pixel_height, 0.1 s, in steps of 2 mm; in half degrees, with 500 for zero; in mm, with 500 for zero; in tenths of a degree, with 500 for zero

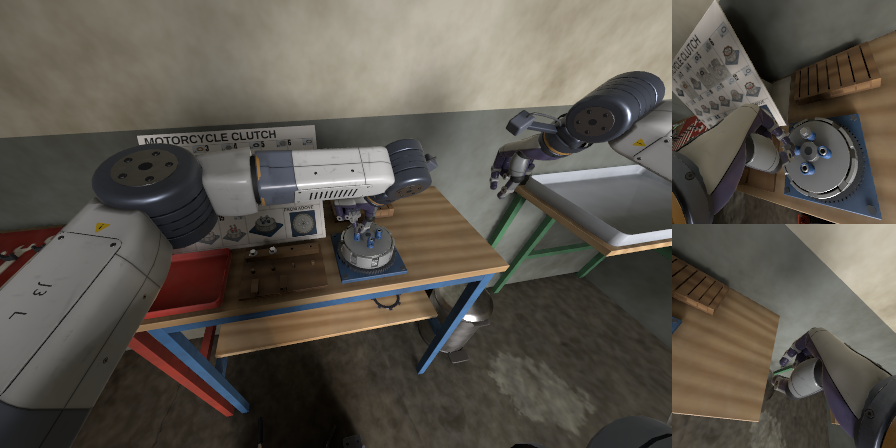R 368 285 453, 0 100 0, 3 0 100, 10, tips 15 29 124, 15 64 125, 6 44 74, -10 40 66, -21 39 60. L 52 368 418, 0 100 0, 61 0 -79, 2, tips 15 -34 124, 16 -56 125, 6 -46 63, -10 -43 56, -22 -42 51. Base. Camera 1308, 0 65 76, 100 0 0

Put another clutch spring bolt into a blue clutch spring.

R497187512500500500499t500500500i500500500m500500500r500500500l500500500 L357225471500519499498t503489497i501510497m500501500r500500500l500500500
